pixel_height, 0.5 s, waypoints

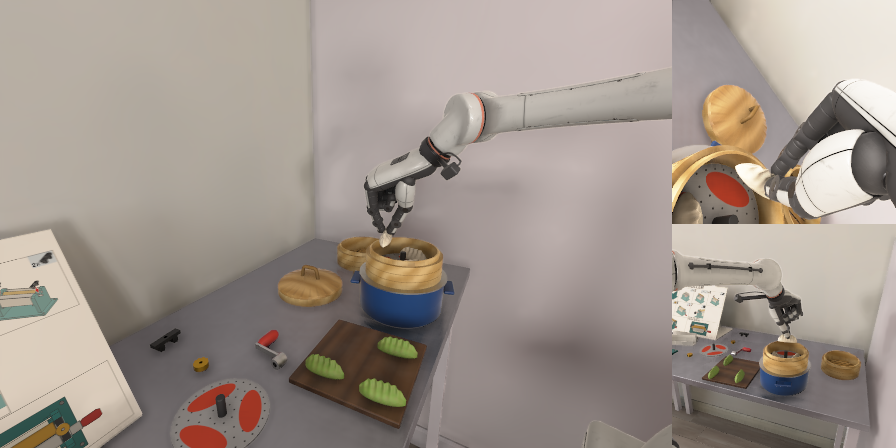R 118 217 701, 3 95 32, -93 -10 37, 0, tips 22 55 177, 23 78 179, 9 62 97, -14 58 87, -31 57 78. Base. Camera 428, 0 29 96, 100 0 0

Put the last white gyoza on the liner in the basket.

R385239175501493503500t501505499i500496498m500500500r500500500l501500500 B500500500
